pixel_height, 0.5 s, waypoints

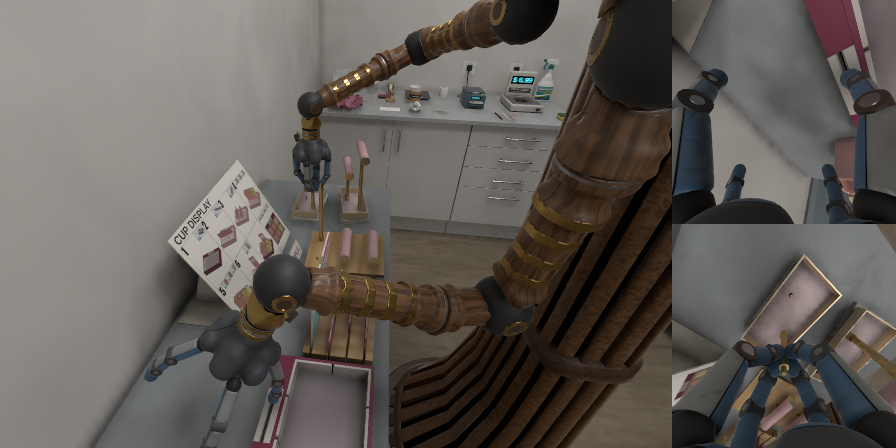R -73 599 1118, 0 100 0, 97 0 -24, 7, tips 0 -13 178, 13 1 179, 0 13 179, -13 1 179. L -203 602 361, -47 88 -2, 88 47 10, 195, tips 0 110 179, 110 0 179, 0 -110 179, -110 0 179. Base. Camera 719, 1 56 83, 100 -2 0

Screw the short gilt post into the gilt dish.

R312185119500564501493t500514491i477498485m501479487r523500486 L216384118m500500500r500500500 B500500500
